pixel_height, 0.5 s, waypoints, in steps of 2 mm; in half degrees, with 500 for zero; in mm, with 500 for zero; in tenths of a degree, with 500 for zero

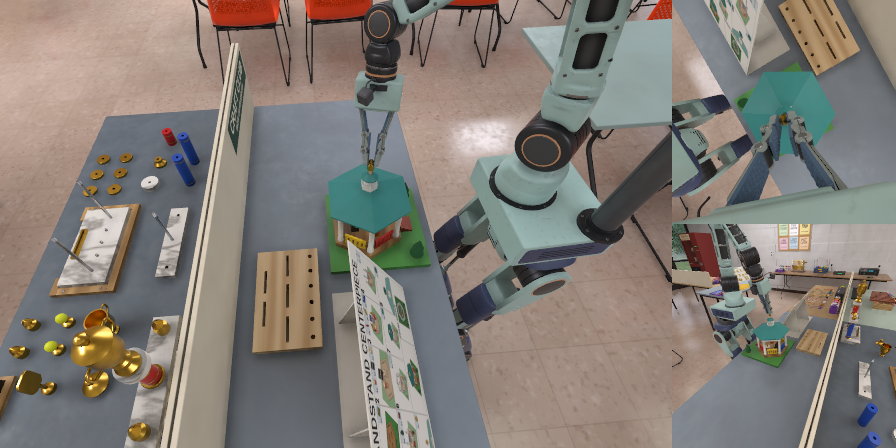R 72 596 616, -5 96 -27, -98 0 18, 12. Base. Camera 1659, -2 82 58, 100 2 0

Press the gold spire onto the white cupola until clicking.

R371158527500500500488 B500500500
